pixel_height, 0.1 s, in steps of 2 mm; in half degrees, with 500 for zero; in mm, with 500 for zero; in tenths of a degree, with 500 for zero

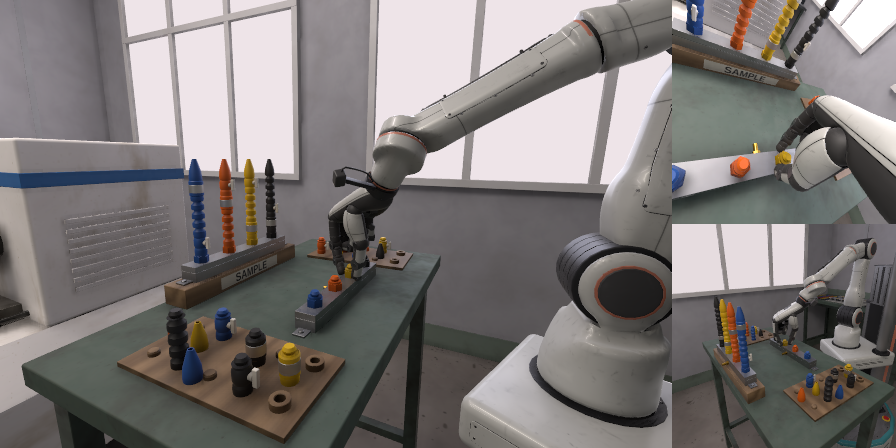R 26 236 679, -2 100 -1, -47 0 88, 9, tips 12 43 176, 25 84 178, 9 63 99, -14 59 88, -31 58 80. Base. Camera 1108, 0 20 98, 100 -1 0

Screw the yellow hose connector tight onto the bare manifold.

R349266436501503499497t511499499i496504499m500500500r500500500l500500500 B500500500
